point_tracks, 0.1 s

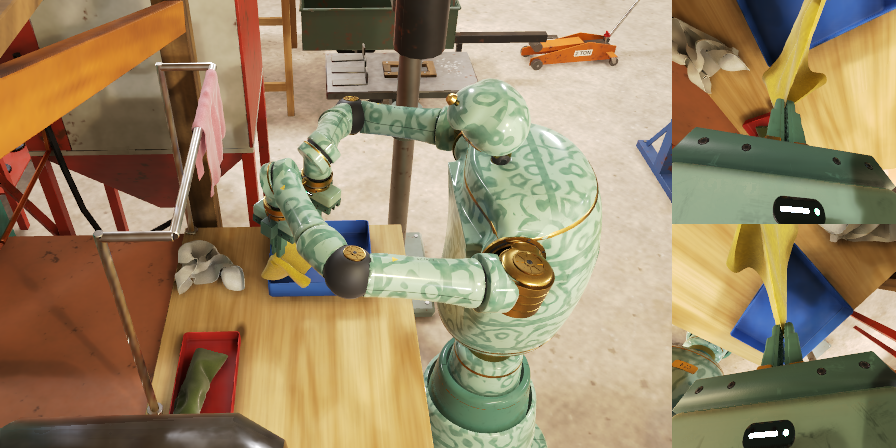R -55 -5 1559, -9 71 70, -81 -47 37, 4. L -129 58 1489, -9 71 70, 81 46 -37, 2. Base. Camera 1235, 0 -75 -66
0: (315.2, 182.4, 1.476)
1: (315.7, 223.3, 1.555)
2: (307.5, 218.5, 1.564)
10: (278.8, 210.0, 1.405)
11: (281.2, 251.3, 1.485)
12: (273.6, 246.6, 1.493)
base: (0.000, 0.000, 0.000)

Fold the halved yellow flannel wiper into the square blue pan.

0: (313.7, 176.2, 1.494)
1: (312.7, 216.4, 1.575)
2: (305.5, 212.9, 1.580)
10: (282.6, 205.5, 1.418)
11: (283.4, 246.2, 1.498)
12: (276.0, 242.5, 1.504)
